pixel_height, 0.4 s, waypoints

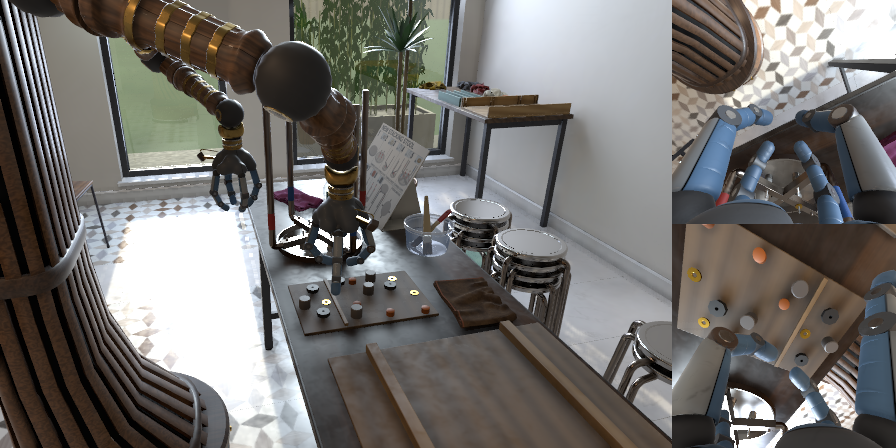R 14 585 1083, 0 100 1, -100 0 7, 30, tips 0 -25 163, 140 0 163, 0 25 163, -146 0 158. L -306 575 1463, 1 100 0, -51 0 86, 52, tips 0 36 179, 36 0 179, 0 -35 179, -36 0 179. Base. Camera 685, 0 40 92, 100 -1 0

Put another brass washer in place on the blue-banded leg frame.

R389259069499537500499t500500500i506500494m500500500r500500500 L237202109500500500501t500500500i500500500m500500500r500500500 B500500500
